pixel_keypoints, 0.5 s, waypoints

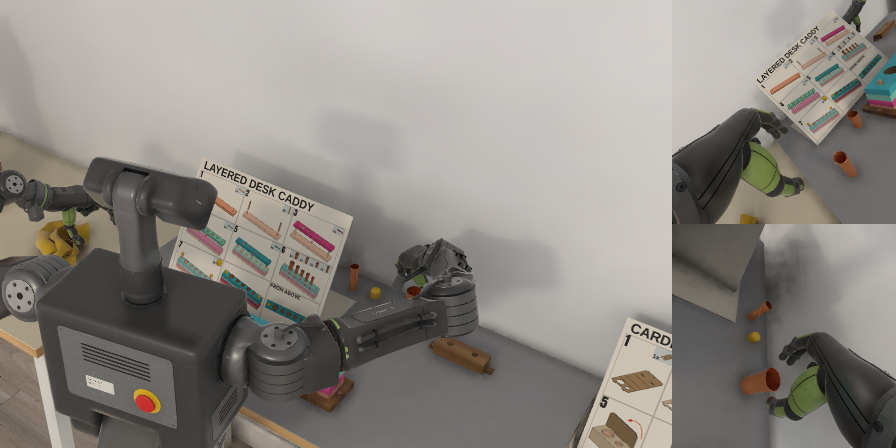R 180 137 1956, 13 64 75, -49 -62 61, 58, tips 15 11 124, 24 83 125, 6 84 125, -9 40 66, -21 39 59. L -529 11 1920, 28 69 66, -80 55 -25, 70, tips 15 -5 124, 24 -89 125, 6 -90 125, -10 -40 66, -21 -39 59. Base. Camera 1300, 4 -82 -57

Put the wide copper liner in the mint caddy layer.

R574553507585615510570588504t500508500i500490500m500490500r500499500l500500499 L236448500243524499280488500t500501500i500500500r500499500l500500499 B500500500
